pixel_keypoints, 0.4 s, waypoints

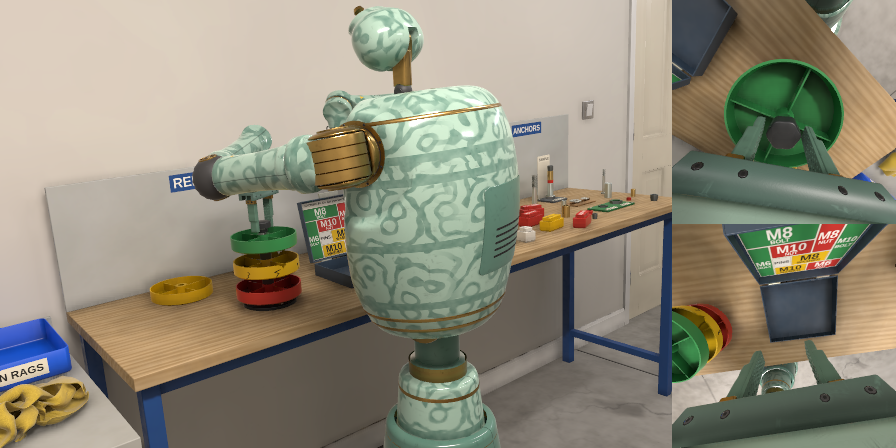R 23 -111 1745, 8 97 21, 76 -20 61, 57. L -189 2 1611, 8 97 21, -47 22 -86, 52. Base. Camera 532, -8 -97 -21

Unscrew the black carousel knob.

L421431500417503511435497489
